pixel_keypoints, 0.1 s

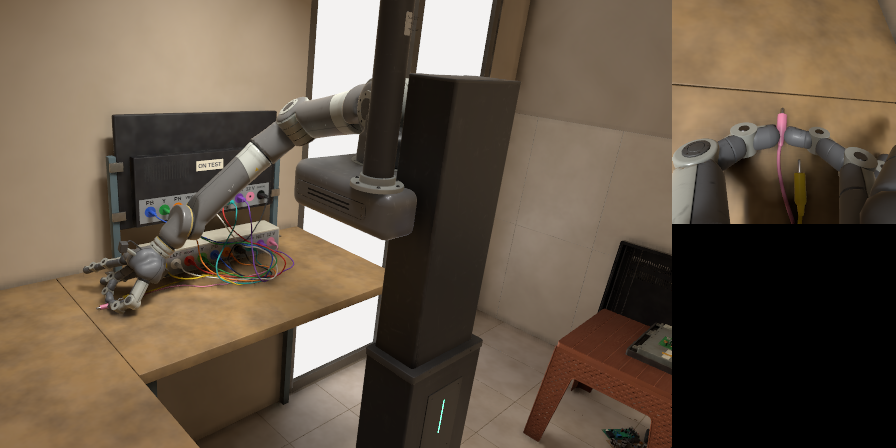R -571 200 1301, -66 74 -14, -63 -43 65, 4, tips 0 -17 159, 30 126 155, 0 10 161, -30 124 158. Base. Camera 675, 8 -94 -33

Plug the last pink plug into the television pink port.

R313562485279619485277613482t500522484i500500500m500467473r500503497 B500500500
